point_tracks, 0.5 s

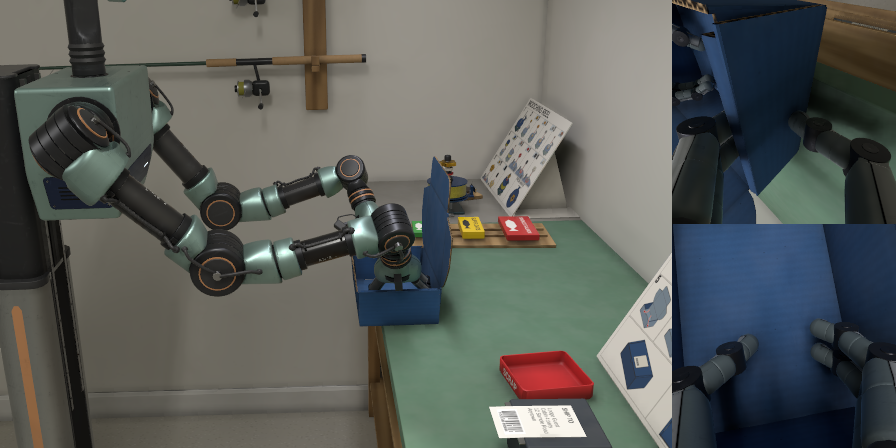R 134 154 1570, 14 62 77, 99 -9 -11, 43, tips 0 -30 146, 12 29 147, -12 31 147. L 113 87 1731, 32 88 -35, 0 37 93, 13, tips 0 12 142, 12 -16 146, -12 -19 147. Base. Camera 664, -2 -95 -31
0: (396.2, 264.6, 1.477)
1: (385.5, 299.7, 1.573)
2: (416.5, 297.3, 1.566)
3: (0.000, -0.030, 0.146)
4: (0.012, 0.029, 0.147)
5: (-0.012, 0.031, 0.147)
10: (367.4, 215.1, 1.774)
11: (384.8, 264.3, 1.746)
12: (385.7, 259.5, 1.716)
13: (0.000, 0.012, 0.142)
14: (0.012, -0.016, 0.146)
15: (-0.012, -0.019, 0.147)
base: (0.000, 0.000, 0.000)

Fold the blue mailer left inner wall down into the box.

0: (395.4, 269.7, 1.480)
1: (383.7, 305.4, 1.575)
2: (416.8, 302.7, 1.568)
3: (0.000, -0.035, 0.147)
4: (0.012, 0.030, 0.147)
5: (-0.012, 0.029, 0.147)
10: (368.3, 213.8, 1.755)
11: (385.6, 264.0, 1.743)
12: (386.3, 262.7, 1.723)
13: (0.000, -0.001, 0.136)
14: (0.012, 0.001, 0.138)
15: (-0.012, 0.006, 0.135)
